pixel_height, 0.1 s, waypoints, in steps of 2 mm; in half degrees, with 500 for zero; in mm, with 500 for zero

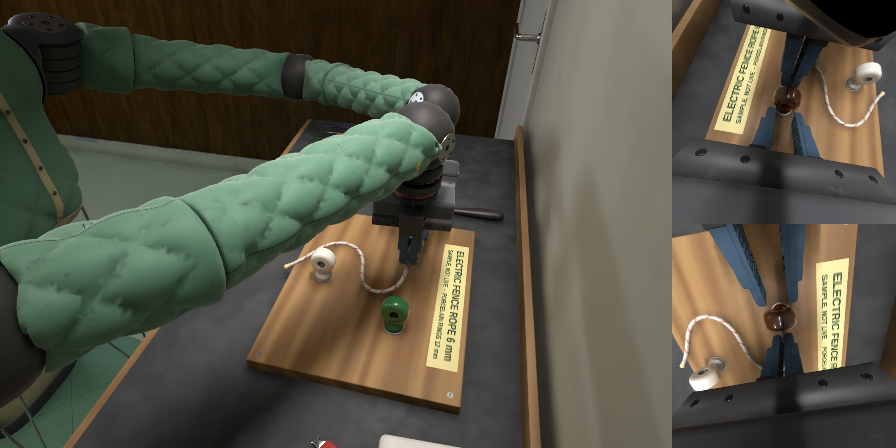R 105 495 585, 1 100 7, 98 0 -18, 4. L 121 497 648, -18 72 -67, -96 0 27, 24. Camera 1371, -1 60 80, 100 2 0

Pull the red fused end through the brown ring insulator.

R408250439500500500496 L413232436500500500500
